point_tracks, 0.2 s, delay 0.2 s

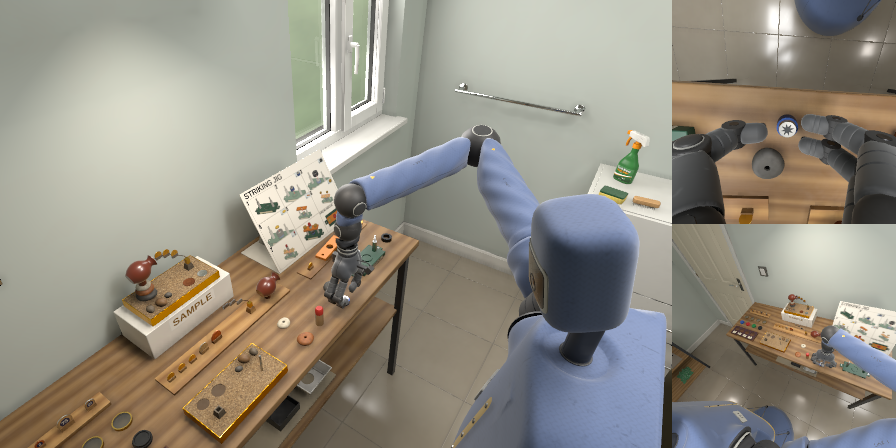R 34 225 1355, 0 82 57, -57 47 -67, 38, tips 0 -31 159, 15 29 160, -15 29 160. Base. Camera 995, 0 -82 -58
0: (346.2, 265.7, 1.286)
1: (350.7, 289.7, 1.374)
2: (340.5, 300.4, 1.335)
3: (0.000, -0.031, 0.159)
4: (0.015, 0.029, 0.160)
5: (-0.015, 0.029, 0.160)
base: (0.000, 0.000, 0.000)

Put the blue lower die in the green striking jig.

0: (345.2, 267.2, 1.288)
1: (349.9, 290.9, 1.376)
2: (339.6, 301.8, 1.337)
base: (0.000, 0.000, -0.001)
